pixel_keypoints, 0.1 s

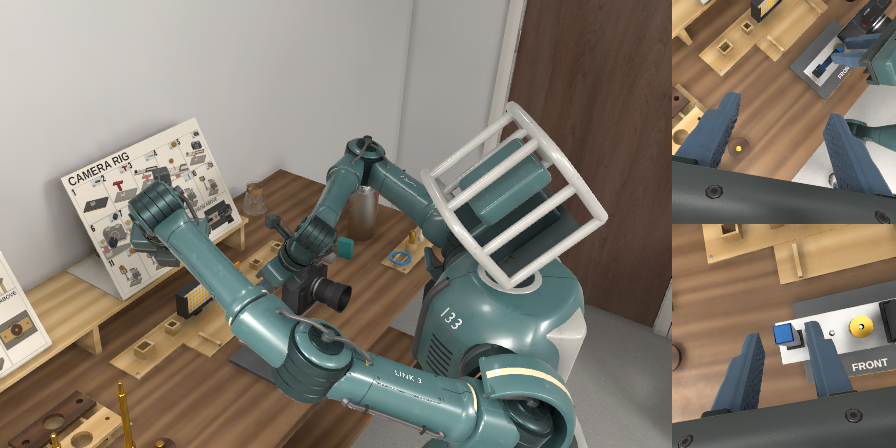R -150 134 1431, -54 55 64, 52 -39 76, 33. L -255 51 1168, -4 35 94, 100 6 2, 66. Base. Camera 1120, 5 -85 -53

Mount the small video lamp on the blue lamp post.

R453536500407593490434562511 L333508500
